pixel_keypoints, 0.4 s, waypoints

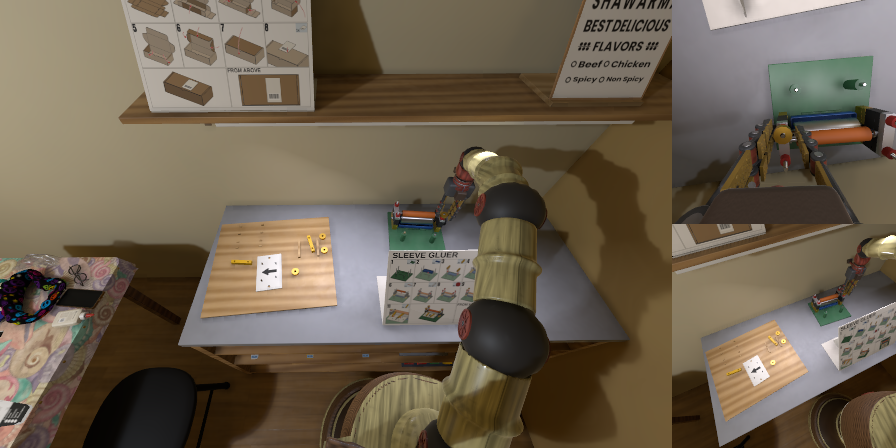R 454 -45 1042, 0 61 79, -99 -9 7, 36. Base. Camera 932, 0 -61 -79

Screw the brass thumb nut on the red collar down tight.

R618452500612479511602487489 B500500500
